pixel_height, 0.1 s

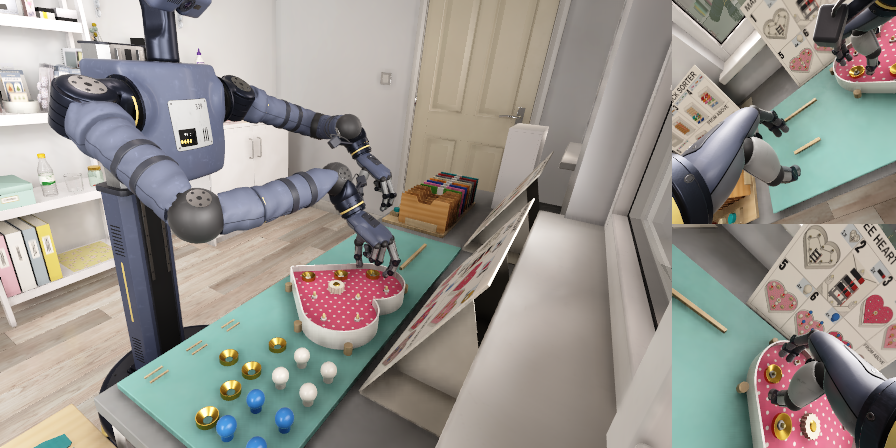R 112 420 758, 0 100 0, 88 0 -47, 53, tips 14 12 124, 24 80 126, 6 80 125, -10 42 60, -22 39 54. L 123 347 995, 0 100 0, -84 0 54, 56, tips 15 -11 124, 24 -82 126, 6 -82 125, -10 -40 66, -22 -39 59. Base. Camera 489, 2 39 92, 100 -6 0

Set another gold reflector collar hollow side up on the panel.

R367264083500498500502t500500500i500501500m500501500r500497503l500501503 L371202142500500500499t500500500i501500500m500501500r500500500l501500500 B500500500
